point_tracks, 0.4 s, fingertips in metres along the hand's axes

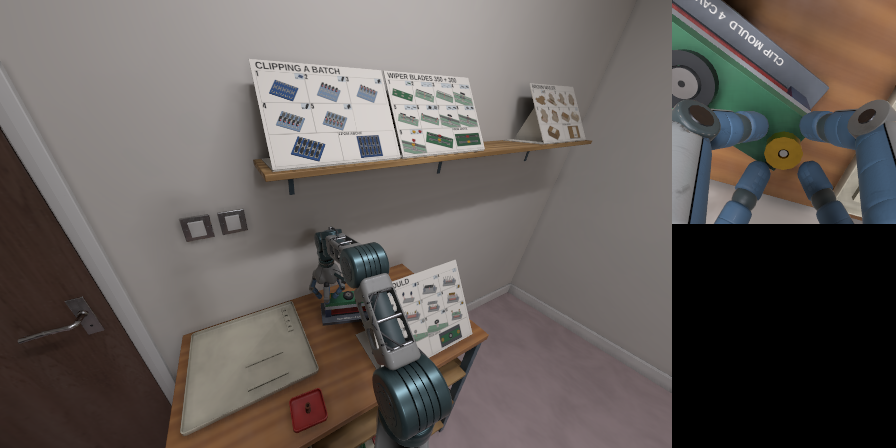R -36 293 924, 0 90 44, -100 0 -1, 41, tips 0 -30 157, 30 0 157, 0 30 158, -30 0 157. Base. Camera 1590, 0 -89 -45
0: (325.7, 270.7, 0.870)
1: (333.6, 294.0, 0.924)
2: (318.9, 294.1, 0.923)
3 thumb: (0.000, -0.030, 0.157)
4 index: (0.030, 0.000, 0.157)
5 middle: (0.000, 0.030, 0.158)
6 ring: (-0.030, 0.000, 0.157)
base: (0.000, 0.000, 0.000)

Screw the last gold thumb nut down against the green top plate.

0: (325.8, 270.9, 0.870)
1: (330.5, 290.1, 0.944)
2: (322.1, 298.4, 0.902)
3 thumb: (0.000, -0.028, 0.157)
4 index: (0.028, 0.000, 0.157)
5 middle: (0.000, 0.027, 0.158)
6 ring: (-0.028, 0.000, 0.157)
